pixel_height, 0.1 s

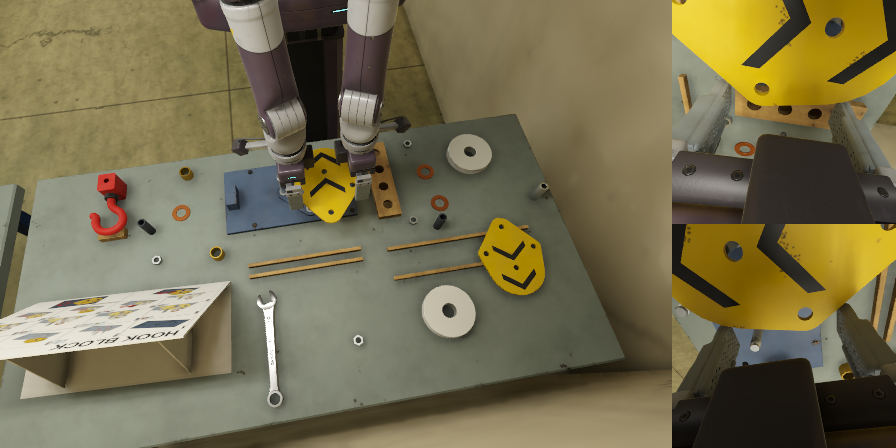R -95 696 398, -3 100 1, 16 1 -99, 94. L 43 698 421, 2 100 1, -17 0 99, 94. Base. Camera 816, 0 92 40, 100 0 0

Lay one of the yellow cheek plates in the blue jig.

R295178122500500497500 L352171120499500503500 B500500500
